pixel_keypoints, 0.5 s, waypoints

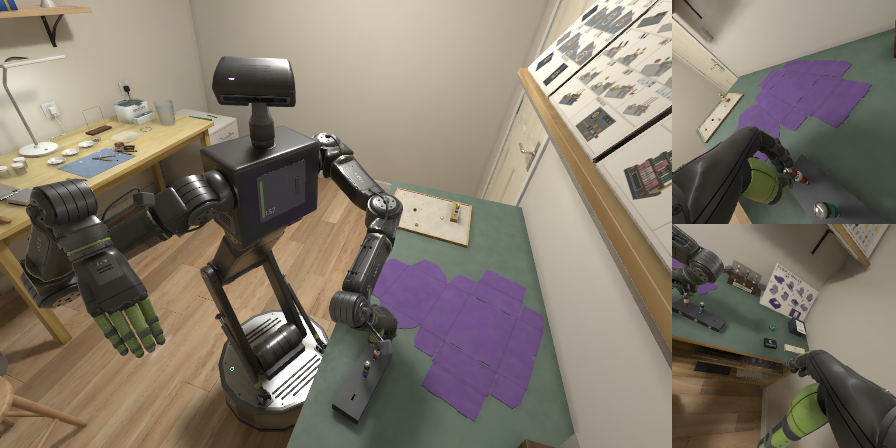R -338 165 569, -6 80 60, 72 45 -53, 96, tips 15 -12 123, 21 106 124, 4 106 125, -13 107 122, -28 104 102. L 110 305 836, -5 80 60, -82 31 -49, 5, tips 15 -38 123, 23 -58 125, 6 -58 124, -10 -40 61, -21 -39 55. Base. Camera 835, 6 -80 -60

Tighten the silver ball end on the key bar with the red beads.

R283566501293610500320671500 L548631501539674511545678490t500488496i499507498m499506498r500499495l500499497 B500500500
